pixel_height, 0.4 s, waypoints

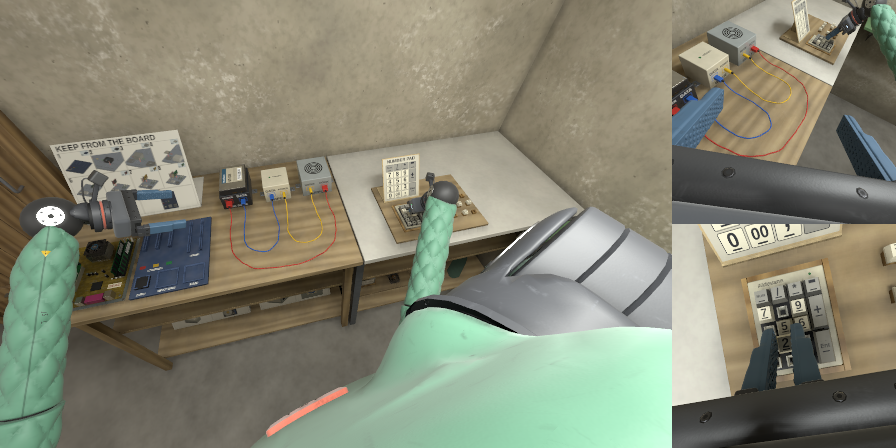R 294 761 696, -13 86 50, 97 0 24, 14. L -398 503 463, 74 42 53, 58 1 -82, 110. Base. Camera 839, 0 77 64, 100 0 0

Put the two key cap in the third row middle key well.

R412212061499500500515 L172208337 B500501500
